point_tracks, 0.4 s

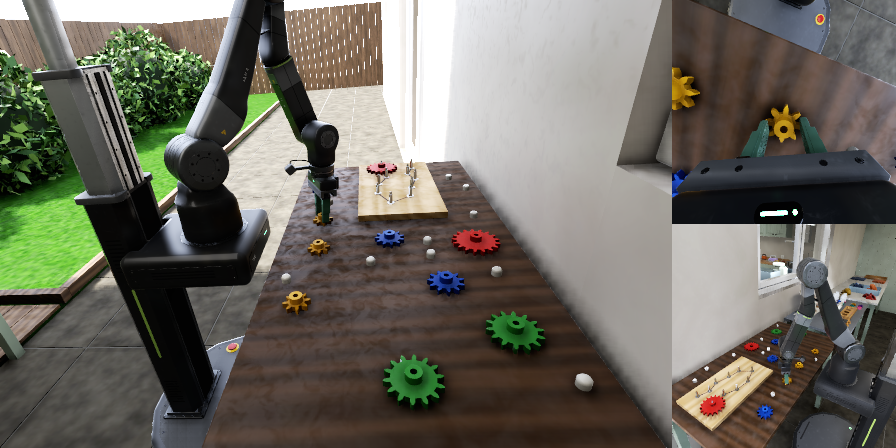R -39 -27 1074, 0 90 43, -37 -40 84, 44. Base. Camera 490, -8 -88 -46
0: (320.6, 173.8, 1.022)
1: (325.2, 218.0, 1.047)
2: (317.7, 209.5, 1.101)
base: (0.000, 0.000, 0.000)

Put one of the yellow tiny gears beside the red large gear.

0: (320.9, 173.7, 1.022)
1: (323.2, 215.4, 1.062)
2: (319.9, 211.7, 1.086)
